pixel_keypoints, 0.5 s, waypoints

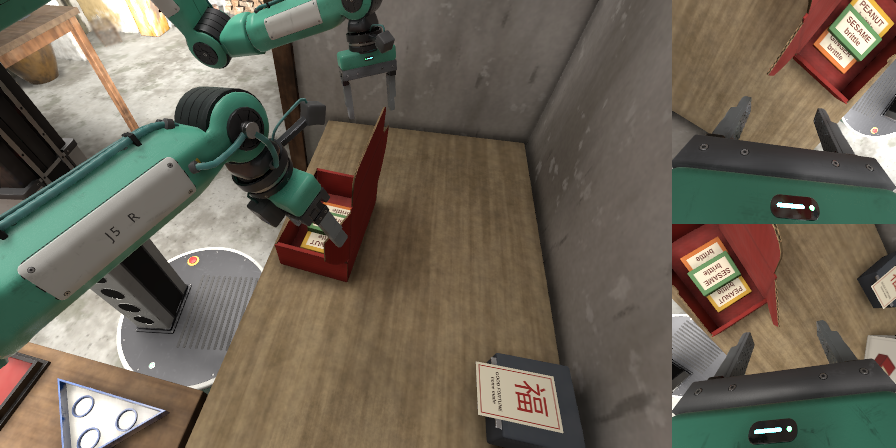R -29 4 498, 41 50 76, 72 33 -61, 80. L 77 -255 737, 16 77 62, -97 23 -3, 80. Base. Camera 633, -3 -63 -78

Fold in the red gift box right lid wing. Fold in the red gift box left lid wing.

R435429500 L546223453530323474577317410 B500500500
